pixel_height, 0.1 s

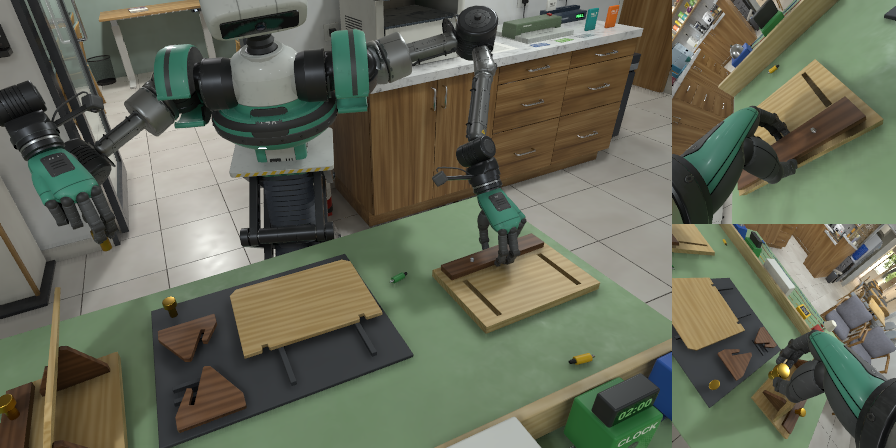R -418 392 623, 0 100 0, 71 0 -71, 19, tips 15 31 124, 24 65 125, 5 65 125, -10 43 56, -22 42 51. L 290 631 796, 1 100 0, -39 1 92, 35, tips 15 -22 124, 23 -71 125, 6 -72 125, -10 -43 56, -22 -42 51. Base. Camera 665, -4 55 83, 100 8 0

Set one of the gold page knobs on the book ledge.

R098228273500500500486t502517494i499492497m501491497r500500500l501499501 L492253033500500500487t500501500i500499500m500499500r500500500l501501501 B500500500
